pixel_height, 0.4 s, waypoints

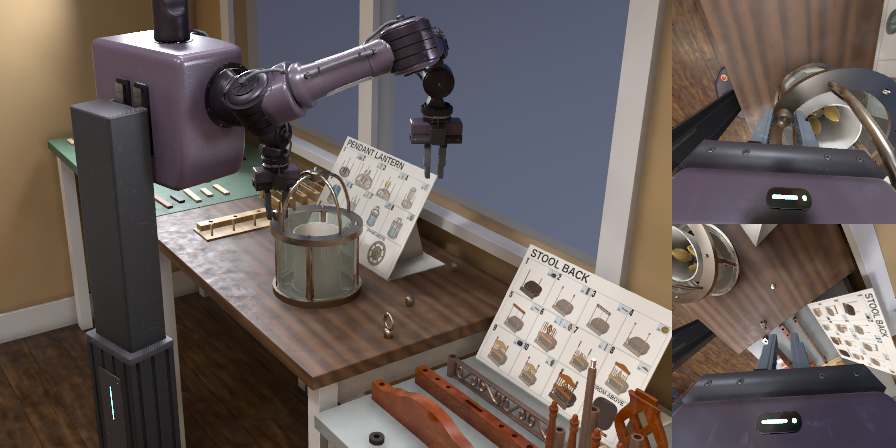R 219 622 1813, 0 100 0, 100 0 1, 18. L -147 791 1986, 0 100 0, 95 0 30, 30. Base. Camera 990, 0 38 92, 100 0 0

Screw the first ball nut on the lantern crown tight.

R433172367 L276213199500391500500 B500500500
